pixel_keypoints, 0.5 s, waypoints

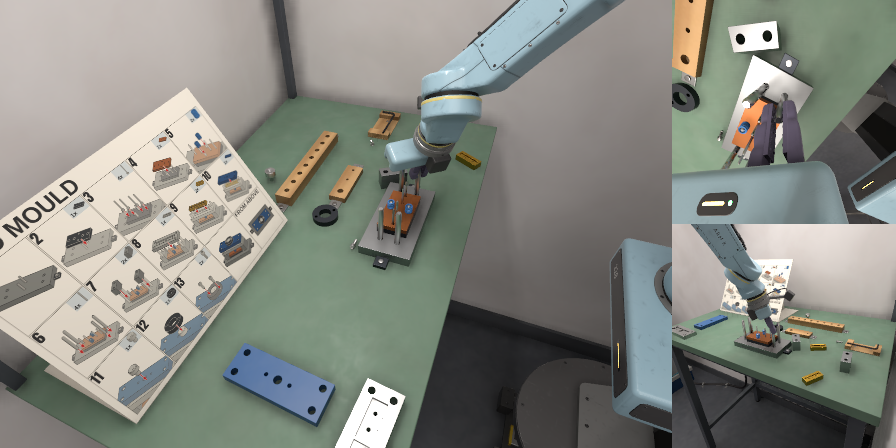R 161 -100 761, -4 43 90, 96 -23 15, 9. Camera 570, -6 -70 -71

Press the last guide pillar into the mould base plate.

R600364506578425507588421505
